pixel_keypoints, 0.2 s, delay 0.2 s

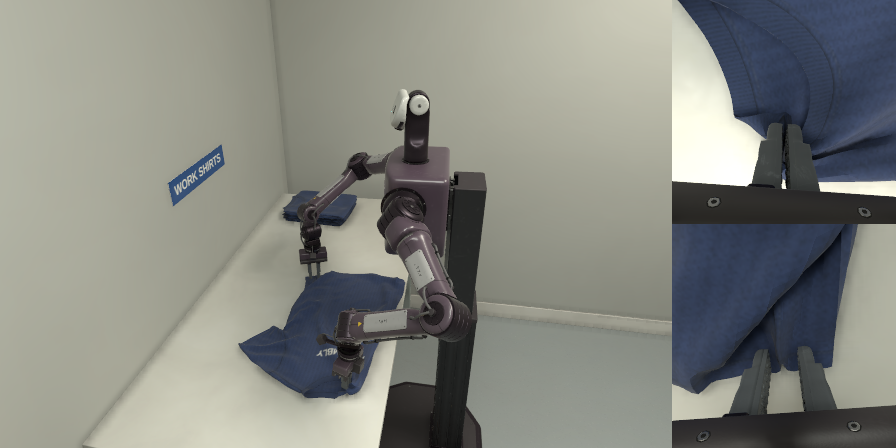R -89 212 1946, 4 88 47, -99 11 -12, 22. L 30 478 1403, -5 86 51, 47 -43 77, 3. Base. Camera 1909, -4 -88 -47

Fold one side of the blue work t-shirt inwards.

R476538500481574500474575500 L512693500510734498508737503
